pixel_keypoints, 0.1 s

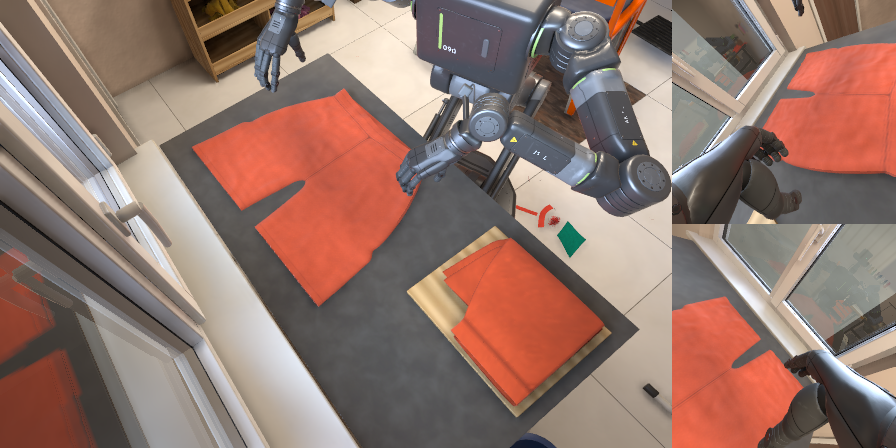R -118 -369 1099, 8 50 86, -59 72 -36, 96, tips 15 -12 123, 21 106 124, 4 106 125, -13 107 122, -28 104 102. L 194 -101 1015, 8 51 86, 99 -9 -4, 50, tips 15 -14 124, 21 -79 125, 4 -79 125, -12 -80 122, -28 -82 109. Base. Camera 1009, -8 -50 -86

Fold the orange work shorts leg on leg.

R441208500465252500436294500 L590373523601425519567424524t500500500i500500500m500499500r500500500l500500500 B500500500
